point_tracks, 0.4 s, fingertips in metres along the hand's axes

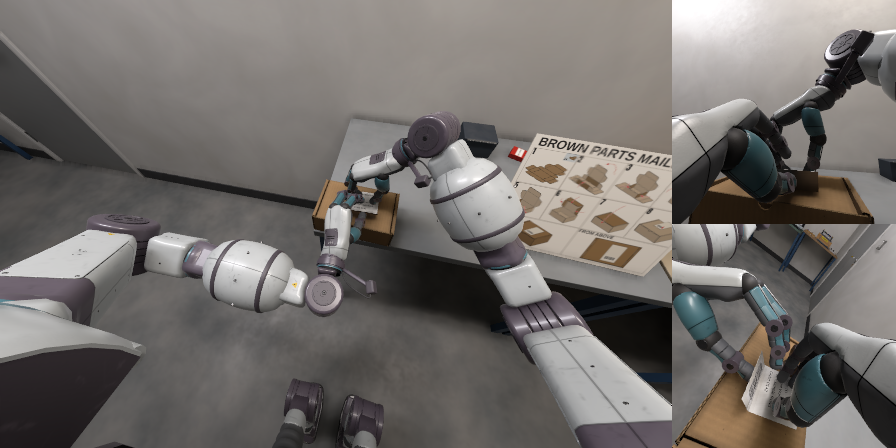R 86 -76 653, 2 53 85, -96 -24 17, 23, tips 21 36 153, 30 79 154, 6 80 154. L 63 -41 610, 48 -41 78, 30 91 29, 23, tips 21 -35 153, 30 -79 154, 5 -78 154. Base. Camera 1380, 0 -54 -84
0: (369.1, 166.4, 0.551)
1: (371.8, 198.6, 0.649)
2: (357.2, 195.3, 0.657)
3 thumb: (0.021, 0.036, 0.153)
4 index: (0.030, 0.079, 0.154)
5 middle: (0.006, 0.080, 0.154)
10: (337.5, 226.3, 0.517)
11: (360.3, 215.0, 0.617)
12: (356.1, 200.4, 0.604)
13 thumb: (0.021, -0.035, 0.153)
14 index: (0.030, -0.079, 0.154)
15 middle: (0.005, -0.078, 0.154)
base: (0.000, 0.000, 0.000)

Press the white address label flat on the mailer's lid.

0: (369.5, 168.2, 0.556)
1: (372.2, 199.9, 0.654)
2: (357.3, 196.5, 0.661)
4 index: (0.031, 0.080, 0.155)
10: (335.8, 232.2, 0.508)
11: (359.1, 219.8, 0.607)
12: (354.9, 205.3, 0.595)
13 thumb: (0.022, -0.037, 0.152)
